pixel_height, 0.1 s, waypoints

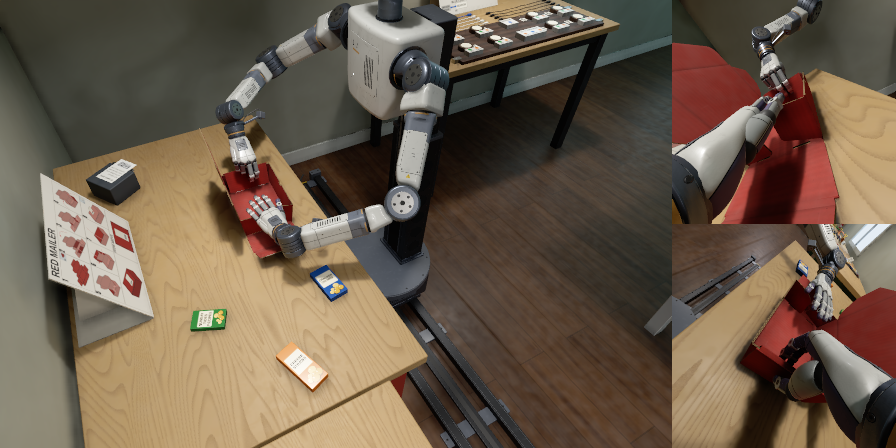R -312 992 1243, -2 100 -1, 43 0 -90, 16, tips 16 35 123, 24 65 123, 5 66 123, -11 43 56, -22 42 51. L -212 1028 1023, -19 85 48, 50 51 -70, 29, tips 56 -104 74, 27 -143 97, 4 -154 102, -18 -145 97, -40 -123 85. Base. Camera 1041, -1 71 71, 100 1 0

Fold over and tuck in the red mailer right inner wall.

R250173048485500491508t500496500i500504500m500505500r500500500l501499501 L273225009498500500501t501500500i500500500m500500500r500501500l500501501 B500500500
